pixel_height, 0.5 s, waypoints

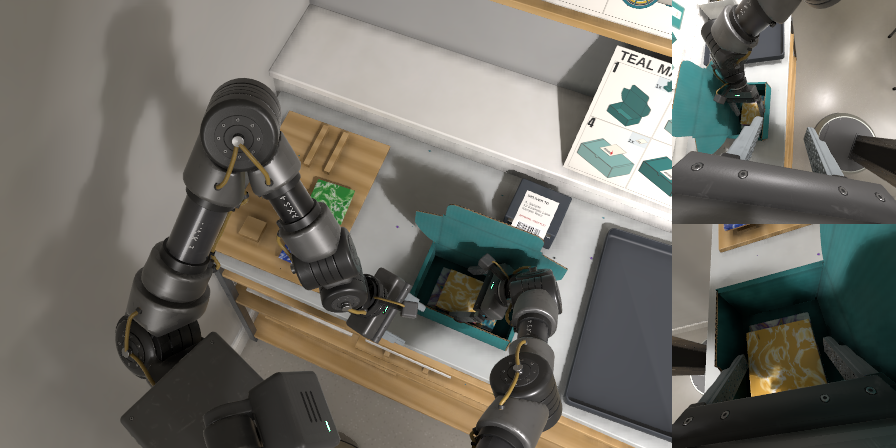R 203 1529 556, -57 77 27, 43 0 90, 105. L 60 1231 395, 51 86 -4, -54 29 -79, 58. Base. Camera 1574, -5 90 43, 100 5 0

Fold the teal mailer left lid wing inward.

R471289124507529505500 L391245262487488516485 B500500500
